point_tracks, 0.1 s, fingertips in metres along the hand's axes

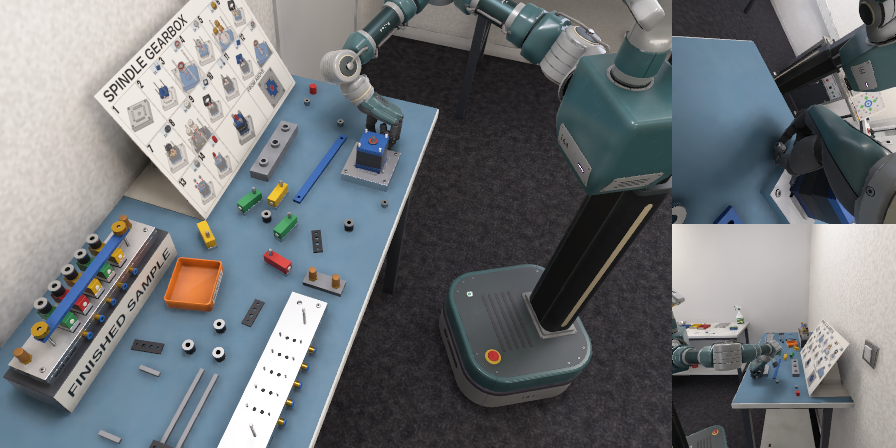R 115 -192 1287, 0 80 60, 100 0 -1, 4, tips 15 33 124, 16 60 125, 7 44 67, -10 41 60, -21 40 55. Base. Camera 915, 0 -61 -79
0: (385.6, 95.8, 1.215)
1: (377.8, 143.0, 1.287)
2: (387.9, 143.0, 1.287)
3 thumb: (0.015, 0.033, 0.124)
4 index: (0.016, 0.060, 0.125)
5 middle: (0.007, 0.044, 0.067)
6 ring: (-0.010, 0.041, 0.060)
7 little: (-0.021, 0.040, 0.055)
base: (0.000, 0.000, 0.000)

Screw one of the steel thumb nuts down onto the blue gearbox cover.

0: (385.5, 96.0, 1.215)
1: (378.5, 143.2, 1.288)
2: (387.1, 143.2, 1.287)
3 thumb: (0.016, 0.036, 0.124)
4 index: (0.016, 0.057, 0.124)
5 middle: (0.006, 0.044, 0.068)
6 ring: (-0.010, 0.042, 0.060)
